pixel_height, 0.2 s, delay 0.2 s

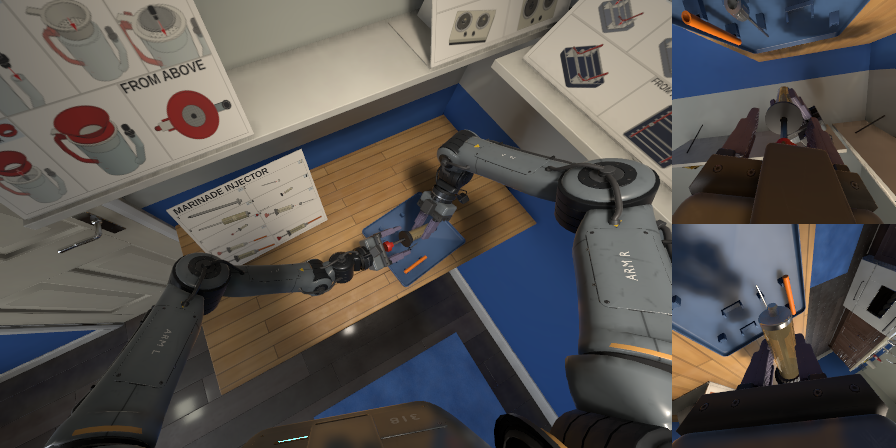R 273 724 255, -26 80 -54, 46 -39 -80, 32. L 199 711 219, 88 18 43, -36 -32 88, 68. Base. Head -9 69. Camera 873, 0 93 36, 100 0 0

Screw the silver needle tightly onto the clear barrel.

R420230149500500500468 L405238158497499499500 B500500500 E500500
